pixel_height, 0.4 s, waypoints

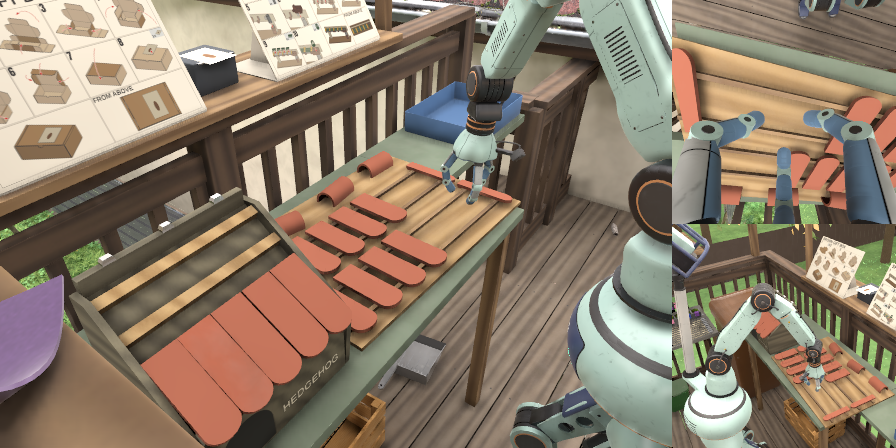R 273 618 1010, -8 100 -1, -84 -7 -53, 52, tips 0 -34 146, 29 17 147, -29 17 146. Base. Camera 728, -3 57 82, 100 4 0

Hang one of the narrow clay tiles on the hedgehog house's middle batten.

R483177066502468491501t500500500i500500500m500500500 B500500500
